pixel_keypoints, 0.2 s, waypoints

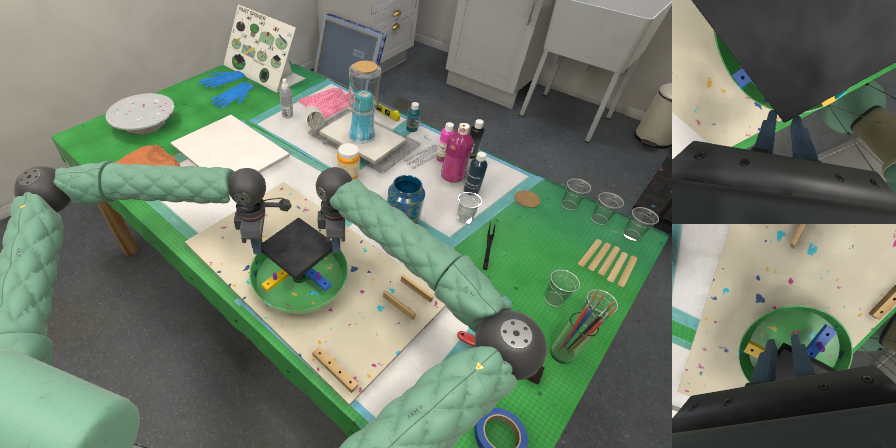R 1 55 1167, 2 69 72, 0 72 -69, 21. L -209 58 1163, -1 69 72, 1 72 -69, 21. Base. Camera 1061, 0 -69 -72

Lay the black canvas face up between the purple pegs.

R496490513497529509497543515 L416490512422543514423530509 B500500500
